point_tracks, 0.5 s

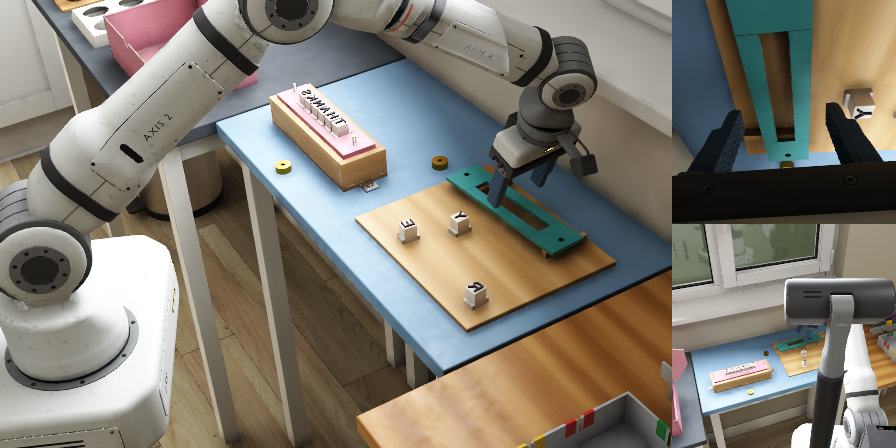R 251 -51 1402, -10 59 80, -84 38 -39, 68. Camera 877, -9 -80 -59
0: (539.3, 128.8, 1.306)
1: (540.4, 174.7, 1.419)
2: (491.4, 198.0, 1.385)

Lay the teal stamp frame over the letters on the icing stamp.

0: (533.9, 140.1, 1.330)
1: (535.5, 184.4, 1.443)
2: (487.1, 207.5, 1.409)
